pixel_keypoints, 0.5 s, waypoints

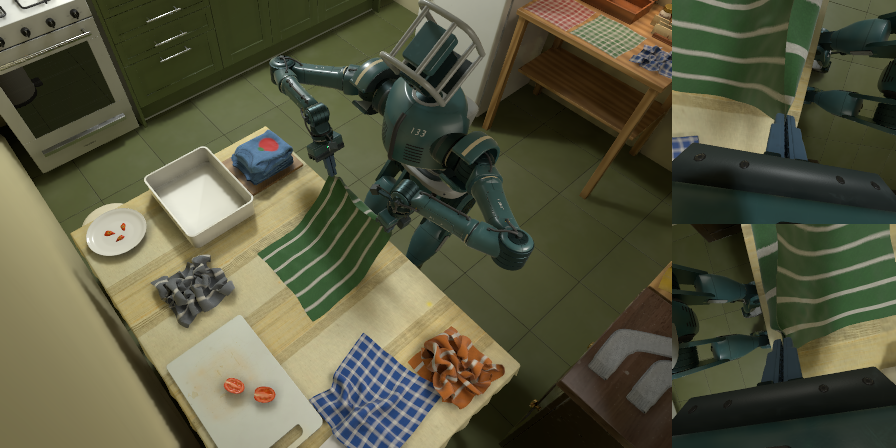R -13 -172 1620, 21 76 61, -78 51 -36, 2. L 161 10 1493, -11 43 89, 78 -51 35, 3. Base. Camera 2180, 1 -58 -82

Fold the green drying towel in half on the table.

R471383476484427478476434476 L545489473541513477532520474
